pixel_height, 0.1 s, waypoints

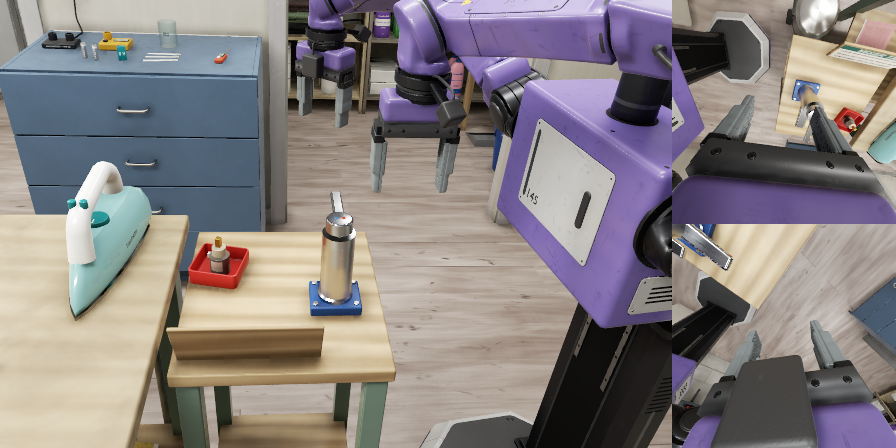R -3 389 976, 0 100 0, -81 0 59, 72. L 119 363 684, 0 100 0, -100 0 -8, 79. Base. Camera 623, 3 54 84, 100 -5 0

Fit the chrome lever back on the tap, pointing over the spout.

done
